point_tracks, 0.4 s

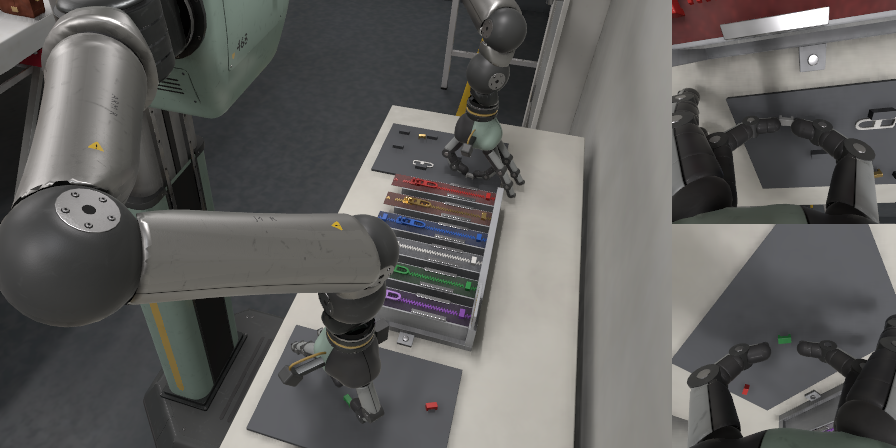R 16 242 822, -1 72 69, -55 -59 60, 26, tips 0 -23 129, 23 103 129, 0 21 130, -23 103 129. L 282 -101 1216, 2 75 66, -86 -32 39, 10, tips 0 17 129, 23 -92 137, 0 -11 131, -23 -95 135. Base. Camera 761, 0 -74 -67
0: (348.6, 345.8, 0.739)
1: (355.6, 407.2, 0.809)
2: (337.4, 382.3, 0.836)
3: (0.000, -0.023, 0.129)
4: (0.023, 0.103, 0.129)
5: (0.000, 0.021, 0.130)
6: (-0.023, 0.103, 0.129)
10: (478.2, 125.1, 1.136)
11: (463.4, 172.5, 1.222)
12: (477.1, 176.6, 1.210)
13: (0.000, 0.017, 0.129)
14: (0.023, -0.092, 0.137)
15: (0.000, -0.011, 0.131)
16: (-0.023, -0.095, 0.135)
base: (0.000, 0.000, 0.000)

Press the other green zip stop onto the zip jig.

0: (348.4, 345.8, 0.739)
1: (355.4, 407.2, 0.809)
2: (337.3, 382.3, 0.836)
3: (0.000, -0.022, 0.129)
10: (478.4, 125.0, 1.138)
11: (465.8, 173.0, 1.221)
12: (475.0, 175.8, 1.214)
13: (0.000, 0.015, 0.127)
14: (0.023, -0.091, 0.138)
15: (0.000, -0.007, 0.130)
16: (-0.023, -0.095, 0.134)
